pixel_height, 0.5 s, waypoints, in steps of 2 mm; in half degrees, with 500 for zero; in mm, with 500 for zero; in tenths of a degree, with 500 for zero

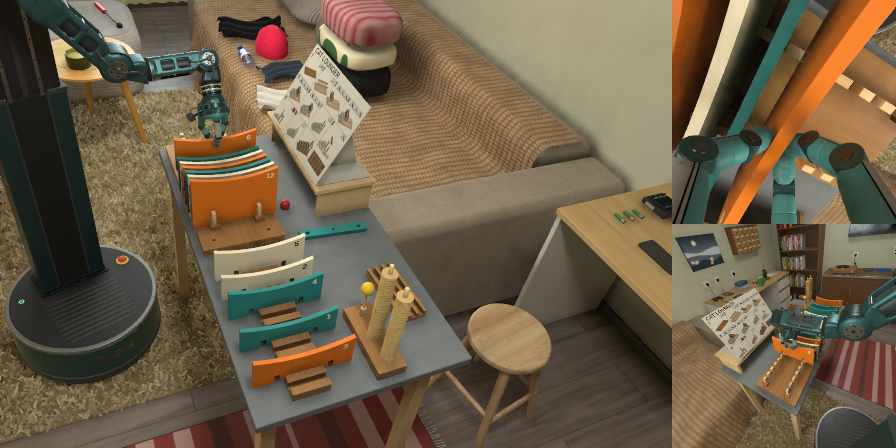R -263 1075 1569, 2 100 0, -38 0 92, 5, tips 0 -19 152, 5 3 151, -7 4 148. Base. Camera 2014, 8 66 75, 99 -11 0

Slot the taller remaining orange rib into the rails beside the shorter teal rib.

R214147452500500500495t501526485i484481484m502490497 B500500500
